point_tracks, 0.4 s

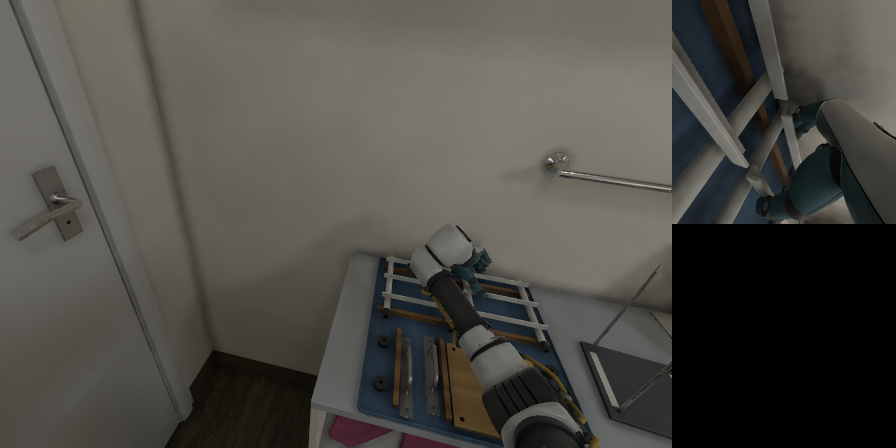R 364 151 786, 61 76 23, 20 -43 88, 72, tips 15 3 125, 23 88 126, 6 92 125, -10 40 60, -21 40 54. Base. Head -33 26. Camera 563, 8 -84 -54
0: (454.2, 247.6, 0.758)
1: (482.8, 294.3, 0.746)
2: (475.3, 272.3, 0.827)
3: (0.015, 0.003, 0.125)
4: (0.023, 0.088, 0.126)
5: (0.006, 0.092, 0.125)
6: (-0.010, 0.040, 0.060)
7: (-0.021, 0.040, 0.054)
base: (0.000, 0.000, 0.000)
head: (-0.574, 0.453)

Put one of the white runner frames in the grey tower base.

0: (455.1, 245.5, 0.754)
1: (483.3, 290.4, 0.748)
2: (476.8, 272.1, 0.816)
3: (0.016, 0.031, 0.123)
4: (0.023, 0.079, 0.127)
5: (0.006, 0.077, 0.123)
6: (-0.010, 0.041, 0.056)
7: (-0.021, 0.041, 0.052)
